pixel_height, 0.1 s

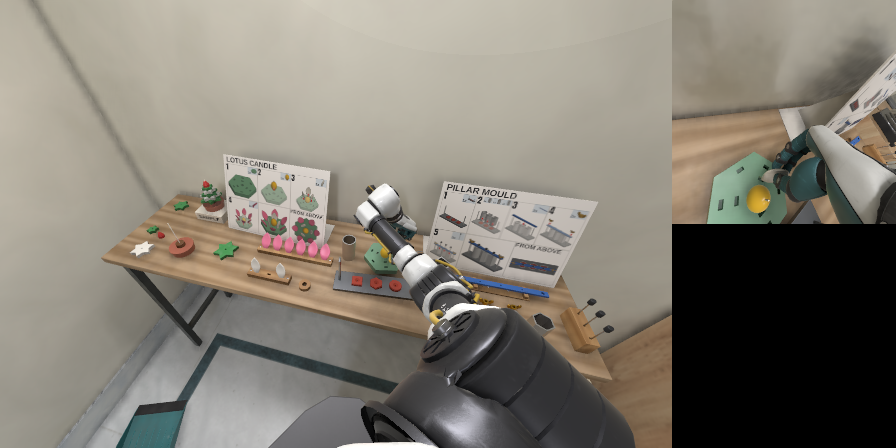R 209 641 615, -9 99 -9, 91 12 40, 0, tips 14 37 124, 25 51 125, 6 54 125, -11 43 56, -22 42 51. Base. Head -42 42. Camera 728, 0 68 74, 100 0 0

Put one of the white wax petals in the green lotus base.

R395240081500500500499t502515495i497491496m499494497r500500500l501499500 B500500500 E501500
